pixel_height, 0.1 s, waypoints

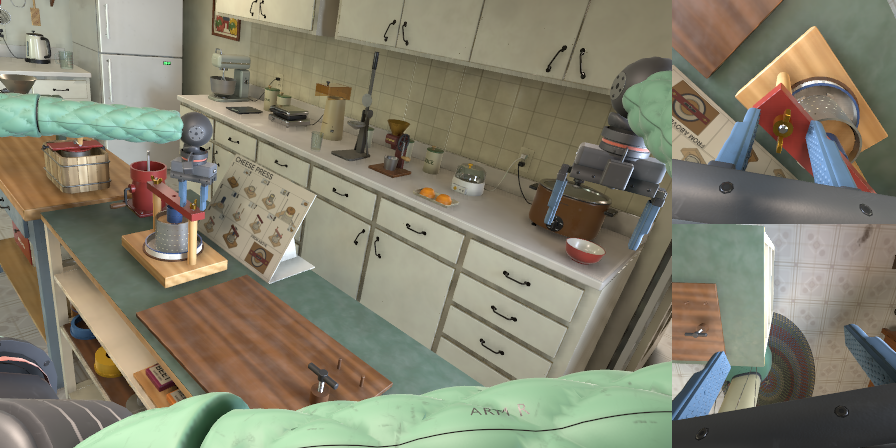R 435 234 639, 0 100 0, 88 0 -48, 110. L -321 520 1165, 0 100 0, -99 0 13, 46. Base. Camera 749, 6 41 91, 99 -15 0

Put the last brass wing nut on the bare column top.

R590227515500500500500 L192203230500498500501 B500500500
